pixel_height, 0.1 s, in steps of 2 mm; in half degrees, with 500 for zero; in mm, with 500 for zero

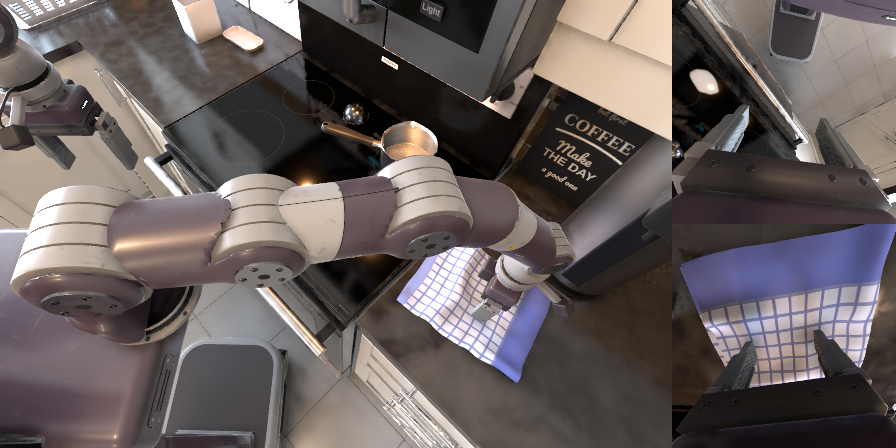R 297 687 238, 0 100 2, -57 1 -82, 80. L -390 418 378, 0 100 0, -100 0 2, 94. Camera 1617, -1 86 52, 100 2 0

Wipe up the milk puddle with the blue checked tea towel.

R486296462500500500500 L096158600
